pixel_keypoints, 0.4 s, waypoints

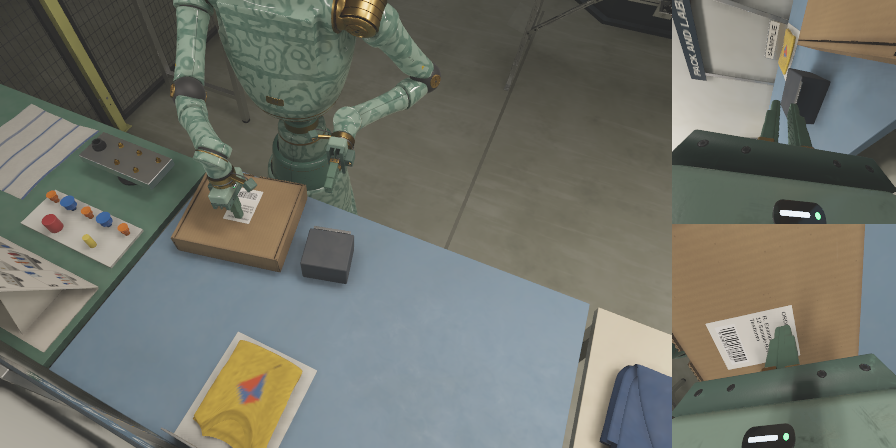R -264 -29 1212, 13 65 74, -24 75 -62, 0. L -18 -99 1190, -25 91 -34, 9 37 92, 12. Base. Camera 1060, -3 -56 -83

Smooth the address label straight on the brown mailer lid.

R389426500405471500402479500 L503386500 B500500500
